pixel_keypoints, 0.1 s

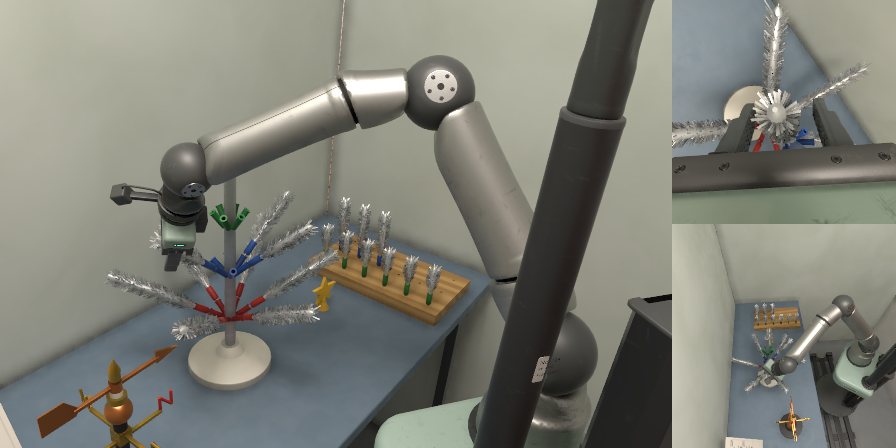R -284 41 993, -34 53 78, -17 -85 50, 58. Base. Camera 787, 8 -89 -45

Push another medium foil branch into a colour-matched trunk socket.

R347465479 B500500500
